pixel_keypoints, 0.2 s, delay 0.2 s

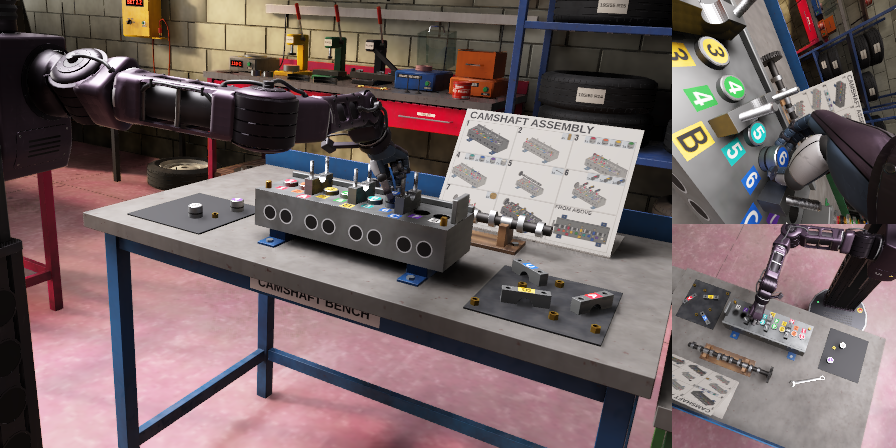R 112 -59 1232, 29 94 18, 35 -27 90, 24, tips 12 20 104, 20 56 105, 5 57 105, -9 36 47, -18 35 43. Base. Camera 445, 5 -95 -31

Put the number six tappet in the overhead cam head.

R538372503552463508557457498t502525492i498487496m499487495r500500500l500500500 B500500500
